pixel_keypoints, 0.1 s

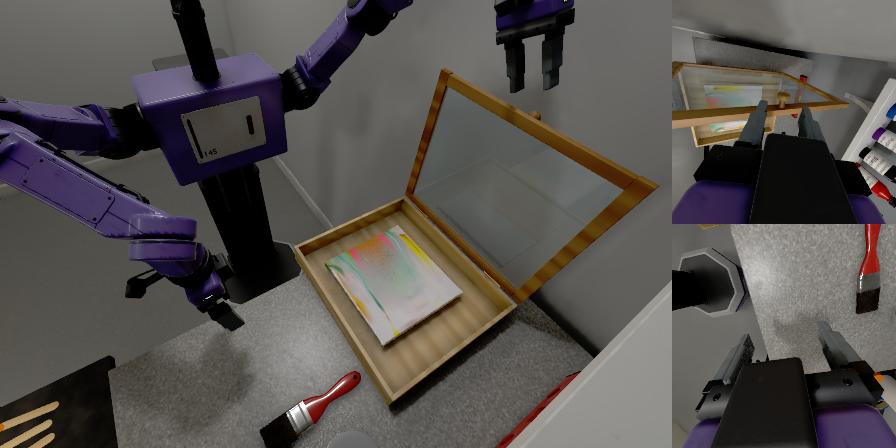R -210 147 573, 11 61 79, 52 64 -57, 94. L 342 -245 519, 31 84 45, 47 28 -84, 46. Camera 714, 4 -64 -77

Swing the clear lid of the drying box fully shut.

R360568500 L694170504714287508678293499
